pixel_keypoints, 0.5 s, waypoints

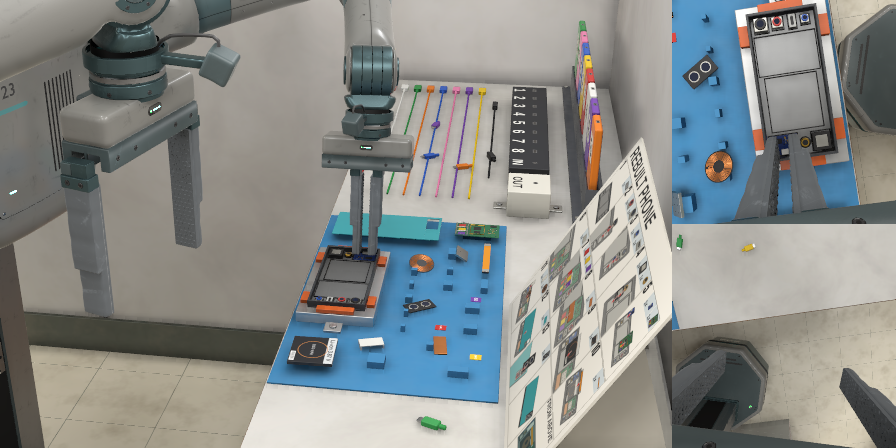R -170 37 961, 1 90 44, -43 40 -81, 128. L 43 32 1594, -3 97 25, -99 -7 15, 11. Base. Camera 768, -1 -90 -44

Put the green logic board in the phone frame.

R299373499 L537398500526516500547516502 B500500500
